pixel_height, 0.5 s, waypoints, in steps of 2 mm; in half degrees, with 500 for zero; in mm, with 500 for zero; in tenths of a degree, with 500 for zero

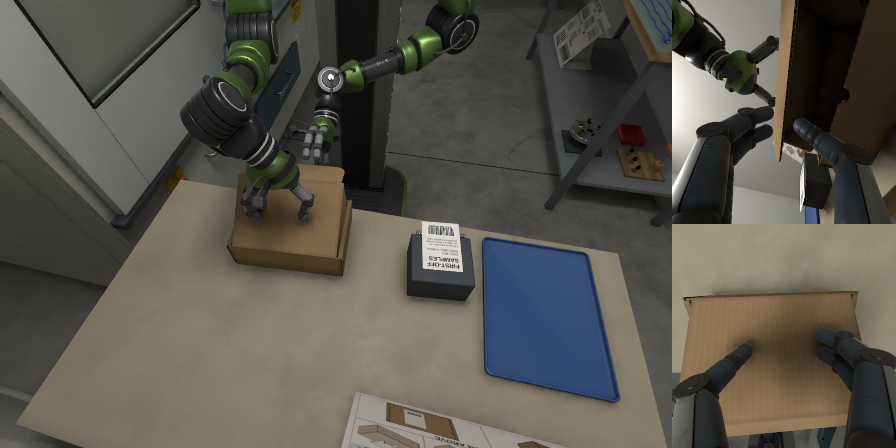R -134 532 406, -7 100 -3, -99 -7 9, 70, tips 0 -44 145, 12 43 147, -12 43 146. L -74 533 544, -16 -14 -98, -2 99 -14, 22, tips 0 19 144, 12 -19 146, -12 -19 146. Base. Camera 1472, -4 82 58, 100 4 0

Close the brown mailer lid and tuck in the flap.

R279212470500500500501t500500500i500500500m500500500 L310176460500500501505t500503501i500498501m500498501 B500500500
